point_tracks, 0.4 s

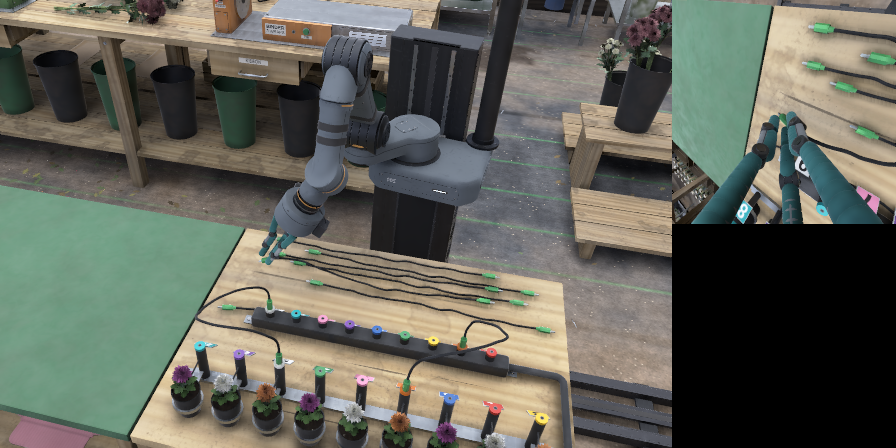R -163 75 1444, -48 61 63, 64 -25 73, 15. Base. Camera 1861, 2 -78 -63
0: (289.4, 223.9, 1.368)
1: (262.7, 255.8, 1.431)
2: (273.0, 251.8, 1.456)
base: (0.000, 0.000, 0.000)

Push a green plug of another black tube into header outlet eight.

0: (279.4, 215.0, 1.339)
1: (267.4, 253.7, 1.410)
2: (274.2, 251.1, 1.422)
